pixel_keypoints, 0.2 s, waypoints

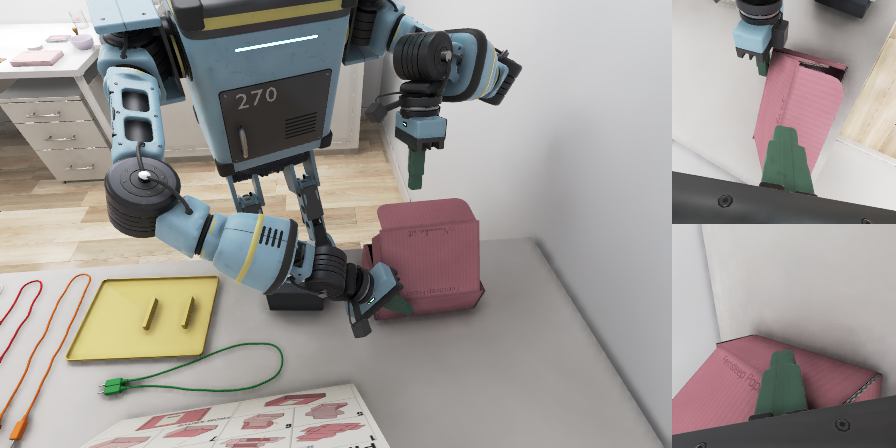R 142 171 692, 77 42 48, -62 68 39, 0. L 146 -77 630, 5 89 45, -16 -44 89, 0. Base. Camera 693, 1 -67 -74

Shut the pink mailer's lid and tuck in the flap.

R526594500 L582336500572429527584445471 B500500500
